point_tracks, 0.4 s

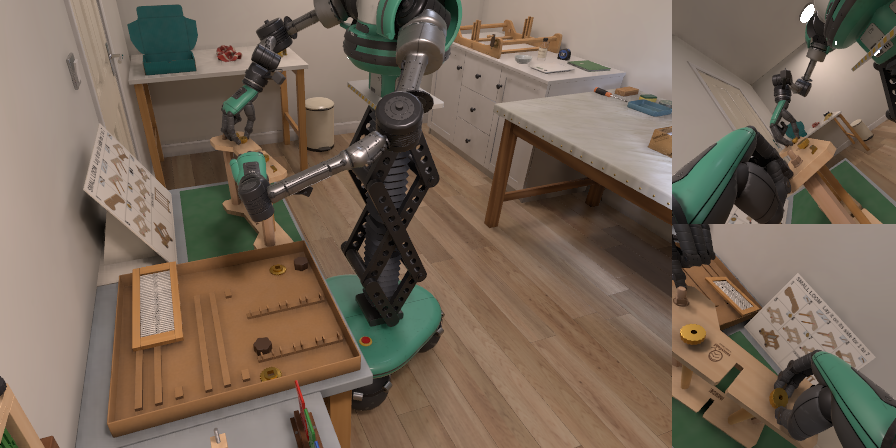R -260 -240 1303, 2 83 55, -82 33 -46, 15, tips 9 33 123, 25 64 125, 6 62 124, -10 42 56, -22 42 51. L -189 -110 1119, -17 19 97, 17 97 -16, 0, tips 21 -44 81, 17 -48 124, 6 -43 75, -10 -40 66, -23 -39 59. Base. Camera 750, 0 -84 -54
0: (235.3, 94.0, 1.237)
1: (247.0, 135.0, 1.311)
2: (235.4, 138.1, 1.295)
3: (0.009, 0.033, 0.123)
4: (0.025, 0.064, 0.125)
5: (0.006, 0.062, 0.124)
6: (-0.010, 0.042, 0.056)
7: (-0.022, 0.042, 0.051)
10: (255.7, 160.7, 1.003)
11: (256.2, 180.8, 1.118)
12: (255.0, 172.8, 1.121)
13: (0.021, -0.044, 0.081)
14: (0.017, -0.048, 0.124)
15: (0.006, -0.043, 0.075)
16: (-0.010, -0.040, 0.066)
17: (-0.023, -0.039, 0.059)
base: (0.000, 0.000, 0.000)

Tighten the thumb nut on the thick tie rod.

0: (234.5, 94.0, 1.234)
1: (244.1, 135.6, 1.306)
2: (237.7, 137.7, 1.295)
3: (0.018, 0.048, 0.117)
4: (0.023, 0.055, 0.122)
5: (0.006, 0.056, 0.121)
6: (-0.010, 0.043, 0.056)
7: (-0.021, 0.041, 0.052)
10: (256.5, 164.8, 1.010)
11: (257.2, 184.9, 1.124)
12: (256.0, 177.0, 1.128)
14: (0.021, -0.032, 0.117)
16: (-0.009, -0.040, 0.066)
17: (-0.022, -0.039, 0.060)
